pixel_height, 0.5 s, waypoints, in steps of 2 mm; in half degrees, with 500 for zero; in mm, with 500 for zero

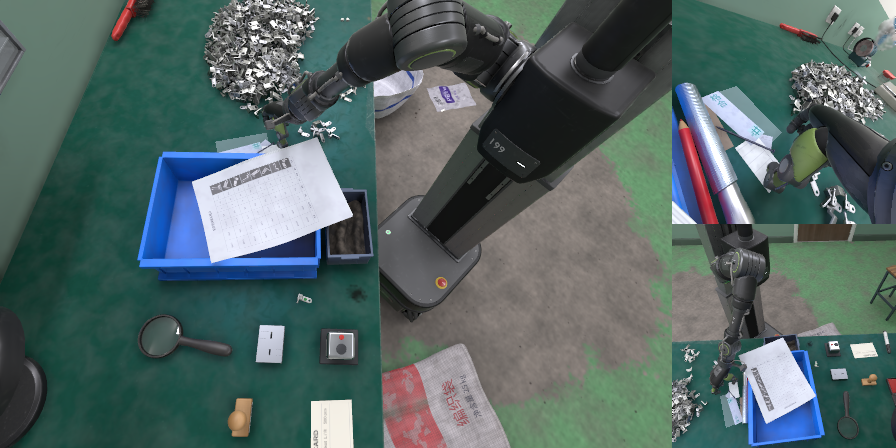R -103 708 559, -14 97 -18, -51 9 86, 37, tips 17 14 106, 18 83 103, 6 50 71, -12 47 64, -26 44 58. Camera 1501, 7 91 40, 100 -8 0

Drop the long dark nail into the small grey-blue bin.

R270141387500495500474t501519491i502486494m500500500r500499500l500500500
